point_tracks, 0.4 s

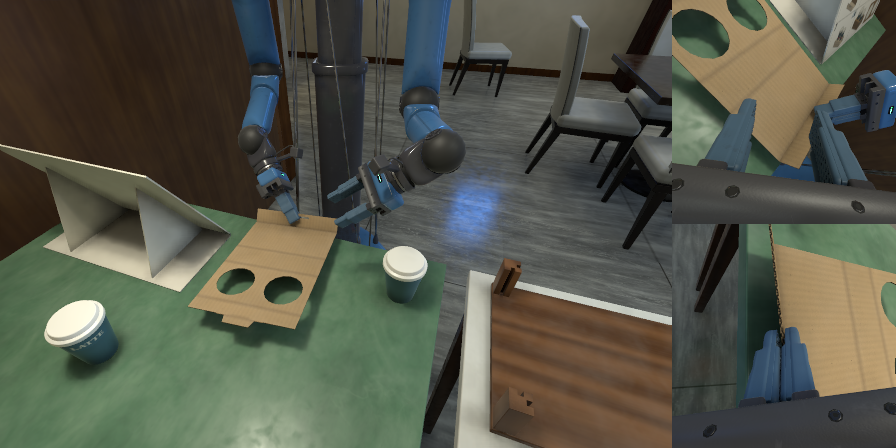R -104 -16 807, 47 88 -9, -18 -1 -98, 5. L 7 -30 659, -81 43 40, -24 -86 45, 50. Base. Camera 557, -2 -76 -65
0: (270.8, 174.4, 0.818)
1: (294.4, 216.5, 0.819)
2: (291.3, 216.2, 0.794)
10: (390.3, 179.2, 0.611)
11: (334.2, 194.0, 0.675)
12: (342.5, 223.0, 0.643)
base: (0.000, 0.000, 0.000)

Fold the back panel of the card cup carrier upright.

0: (275.2, 175.6, 0.848)
1: (294.1, 215.1, 0.815)
2: (292.1, 212.2, 0.797)
10: (397.6, 189.8, 0.555)
11: (334.5, 190.8, 0.619)
12: (337.9, 225.4, 0.596)
